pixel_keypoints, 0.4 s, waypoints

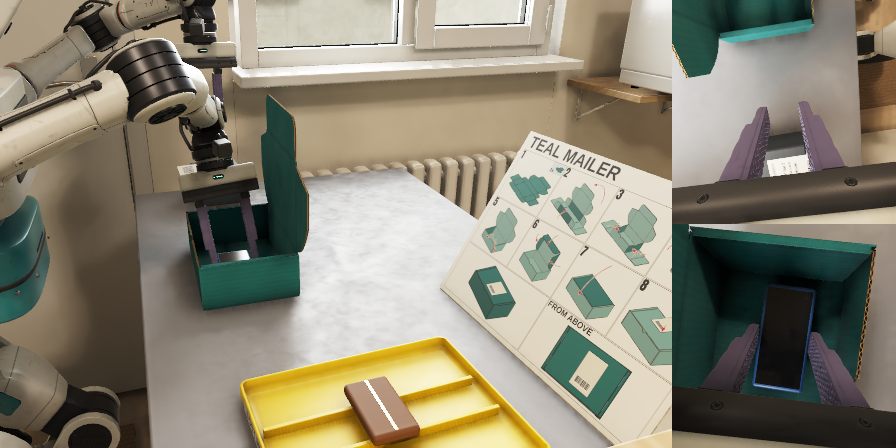R -176 67 1030, 19 98 10, -95 21 -23, 58. L -260 -195 1194, 2 95 31, -95 11 -29, 35. Base. Camera 500, 0 -92 -39

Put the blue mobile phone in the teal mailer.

R385455500426546502371565497 L366265499359356500383354499 B500500500
